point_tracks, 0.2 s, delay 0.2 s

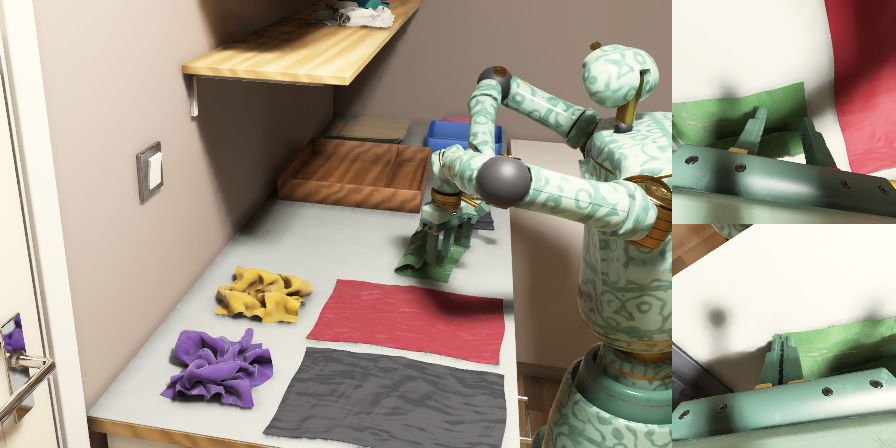R 317 43 1771, -9 91 41, -40 34 -85, 2. L 229 67 1612, -7 92 39, -70 23 -67, 44. Base. Camera 740, 3 -92 -39
0: (472.9, 195.0, 1.722)
1: (465.7, 238.8, 1.780)
2: (463.4, 242.0, 1.761)
10: (444.8, 203.2, 1.565)
11: (429.0, 257.0, 1.590)
12: (446.3, 249.6, 1.633)
base: (0.000, 0.000, 0.000)

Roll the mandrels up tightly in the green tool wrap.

0: (473.0, 195.0, 1.722)
1: (465.8, 238.7, 1.781)
2: (463.4, 242.1, 1.761)
10: (450.8, 210.7, 1.562)
11: (438.4, 265.3, 1.585)
12: (448.2, 255.6, 1.634)
